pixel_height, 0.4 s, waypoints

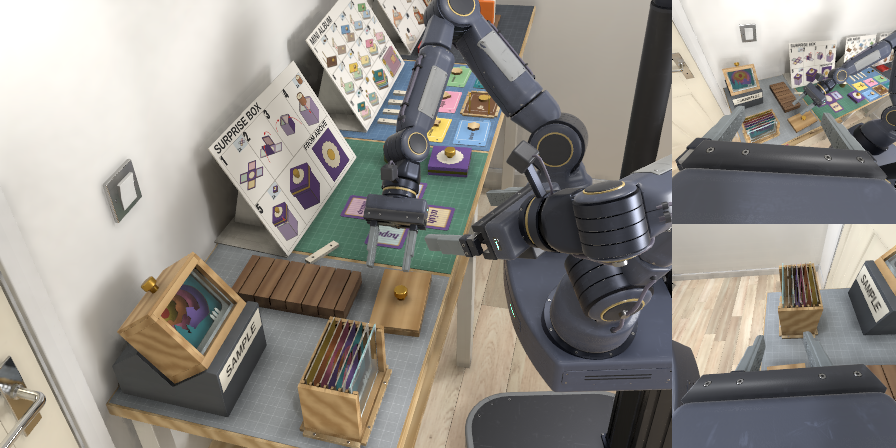R 19 894 1031, -22 60 -77, -96 0 27, 55. L 119 605 774, -57 46 68, 75 -4 66, 110. Base. Camera 1072, -5 61 79, 100 9 0

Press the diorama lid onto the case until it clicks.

R399246144502497499500 L466218467500500500500
